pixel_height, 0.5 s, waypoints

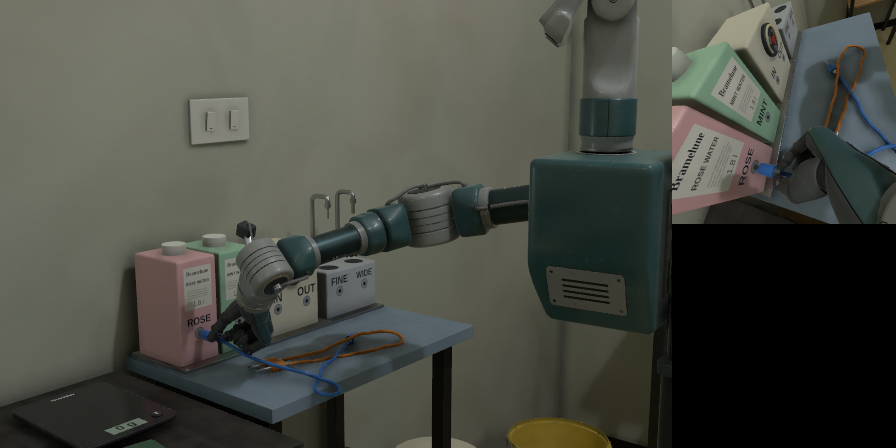R -207 448 1403, -77 58 26, 58 46 67, 0, tips 15 35 124, 16 57 126, 6 44 74, -10 40 66, -21 39 60. Base. Camera 511, 0 18 98, 100 1 0

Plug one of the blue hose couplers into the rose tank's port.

R213334066491500507501t504532486i506468484m500500494r500500495l501501495 B500500500
